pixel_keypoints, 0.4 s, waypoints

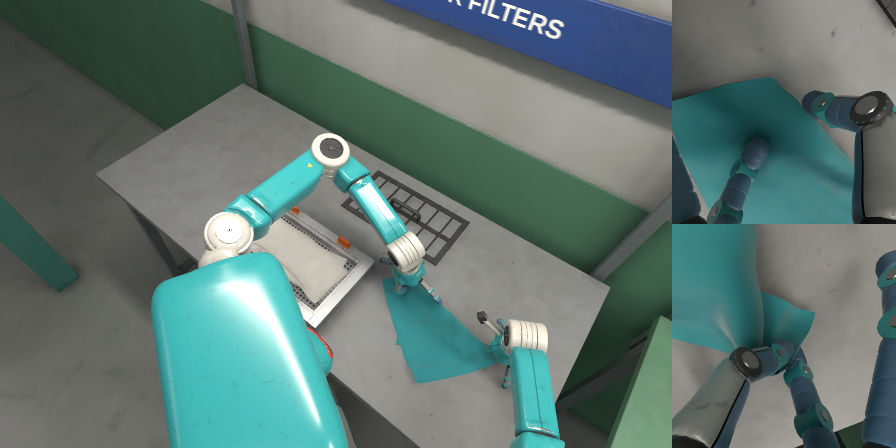R 409 316 1019, 15 41 90, 99 1 -17, 0, tips 0 0 123, 75 0 122, 0 7 128, -75 0 122. L 203 158 1141, 20 45 87, 66 -72 22, 36, tips 0 25 123, 96 0 109, 0 -25 123, -96 0 108. Base. Camera 1030, 0 -60 -80

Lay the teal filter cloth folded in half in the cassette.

R676679500658690501670690499t500513493i500500500m500473486r500500500 L574549445580566450569587450t500500500i500500500m500499500r500500500 B500500500
